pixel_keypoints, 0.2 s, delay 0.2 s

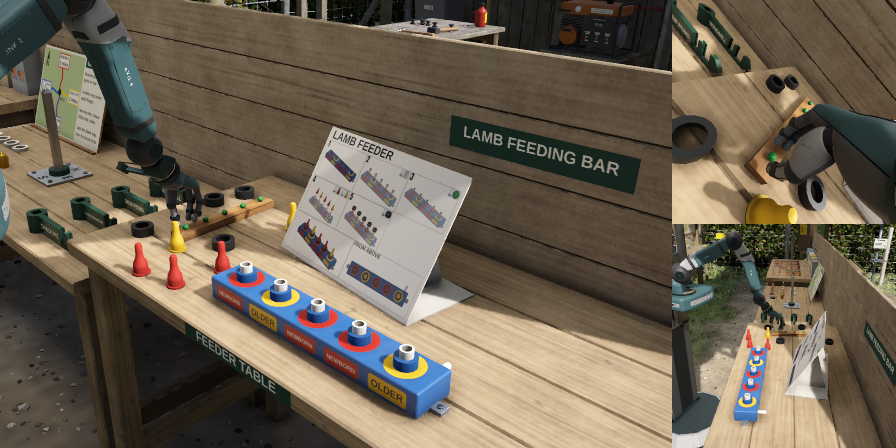R -356 -12 1598, -1 91 41, 53 -34 78, 27, tips 15 25 124, 24 67 126, 7 68 125. Base. Camera 698, 1 -91 -41

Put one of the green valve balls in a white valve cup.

R346427504345502507355495500t500506500i499489499m500492500 B500500500
